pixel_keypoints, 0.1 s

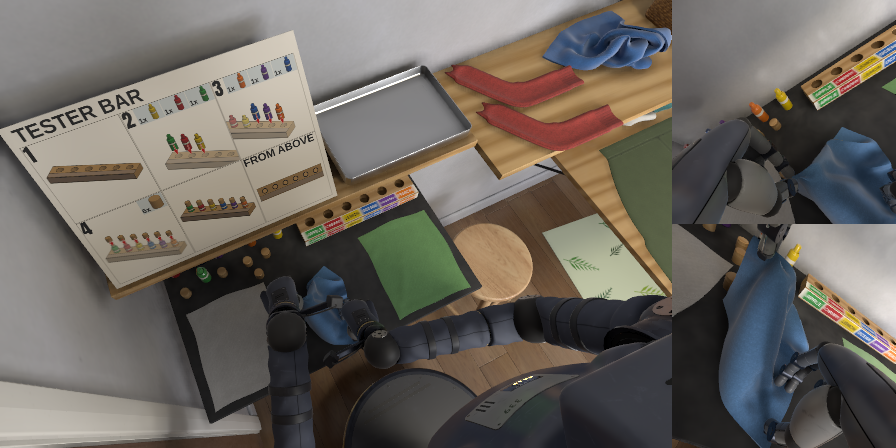R 34 250 1065, -4 44 90, -33 -85 40, 37, tips 15 20 124, 24 71 126, 7 72 125, -10 40 66, -22 39 60. L -92 174 984, 13 37 92, 41 82 -39, 0, tips 16 -37 124, 17 -52 125, 7 -45 63, -10 -43 56, -22 -42 51. Base. Camera 1085, 0 -43 -90

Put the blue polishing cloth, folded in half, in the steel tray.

R516627494517660496510632493t500501500i500500500m500500500r500500500l500500500 L446593500t504464481i507534479m500500500r500500500l500500500 B500500500
